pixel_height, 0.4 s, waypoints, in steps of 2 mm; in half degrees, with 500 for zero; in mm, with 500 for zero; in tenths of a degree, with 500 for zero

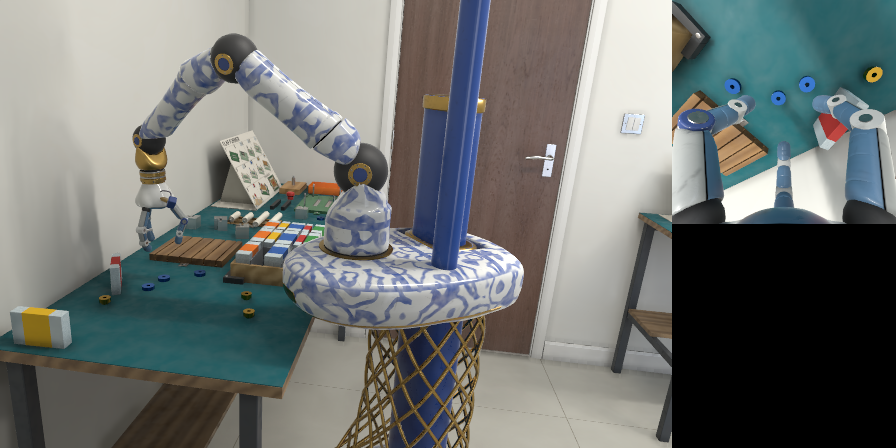R -421 425 1226, 4 100 1, -97 4 -23, 73, tips 0 -45 147, 39 23 147, -38 22 147. Base. Camera 1342, 1 28 96, 100 -5 0

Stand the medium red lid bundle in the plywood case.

R111246452500487502501t500500500i500500500m500500500 B500500500
